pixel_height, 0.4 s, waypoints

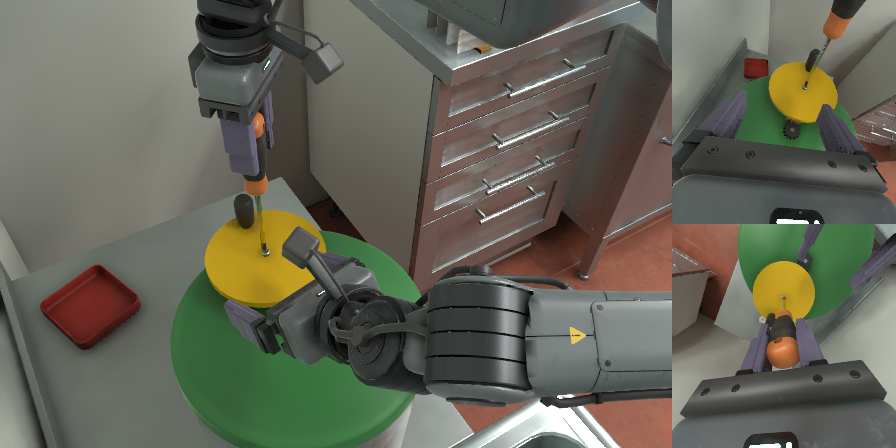R -88 466 531, 0 100 0, -28 0 -96, 33. L -61 569 428, -54 52 66, 77 0 64, 94. Base. Camera 920, 0 74 67, 100 0 0

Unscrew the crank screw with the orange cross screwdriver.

R251147455500609500468 L278288351 B500500500
